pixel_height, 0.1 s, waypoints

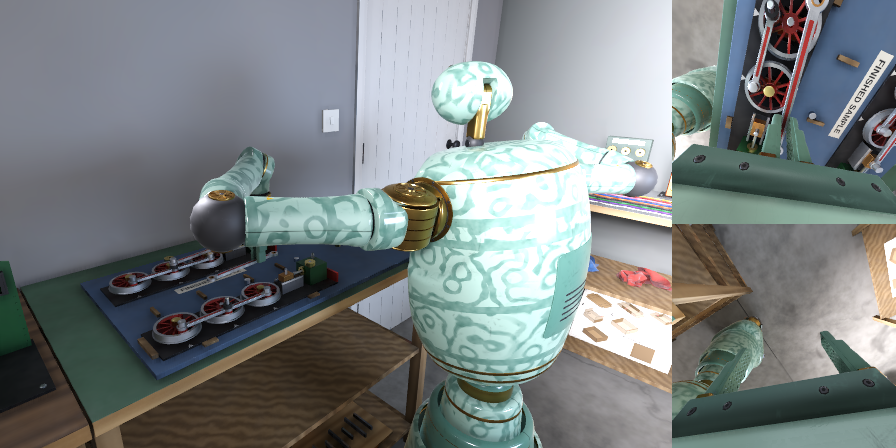R 623 376 1292, 0 100 2, 88 -1 48, 98. L -177 397 889, -1 100 0, -77 -1 63, 9. Base. Camera 508, 0 33 94, 100 -1 0

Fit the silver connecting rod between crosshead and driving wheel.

R526201132 L269262103499499499491 B500500500
